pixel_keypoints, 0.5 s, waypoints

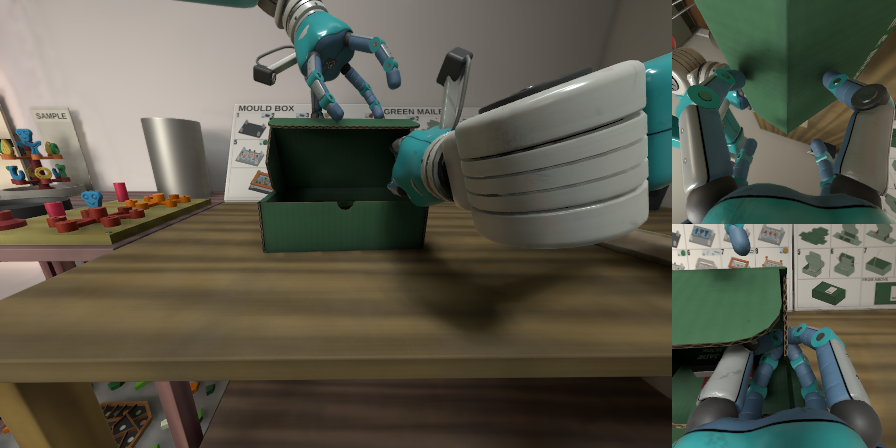R 103 -81 324, -1 -23 97, 69 70 17, 2, tips 0 -6 122, 10 0 121, 0 9 124, -7 0 123. L 32 -153 306, 51 86 1, -64 37 68, 96, tips 0 55 123, 54 0 123, 0 -55 123, -55 0 123. Base. Head 0 17. Camera 126, 0 -96 -30

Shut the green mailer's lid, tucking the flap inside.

R626411493563399487583432504t500486501i514500501m500515499r485500500 L478223504495376508557282498t500500500i500500500m500500500r499500500 B500500500
